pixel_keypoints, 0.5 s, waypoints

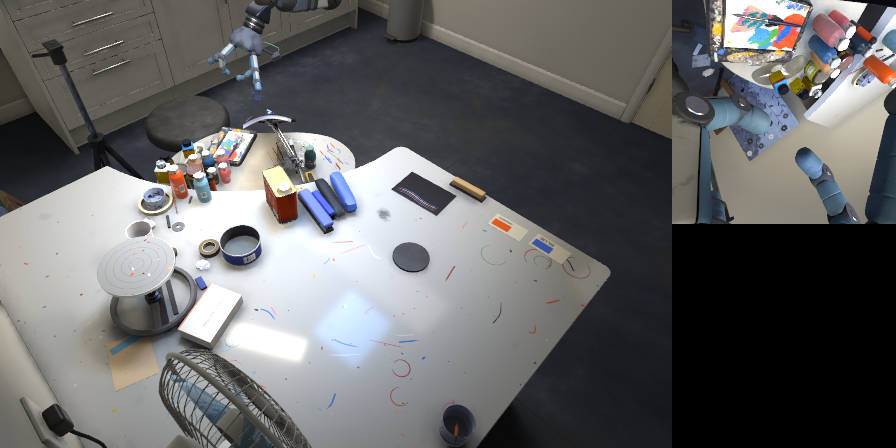R -313 -440 1393, -45 86 25, -52 -2 -86, 36, tips 0 -26 133, 113 0 130, 0 26 132, -111 0 132. Base. Camera 953, 1 -67 -74

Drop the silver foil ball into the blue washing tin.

R412224500401284497390278503t500500500i502500499m500500500r496500496 B611478501
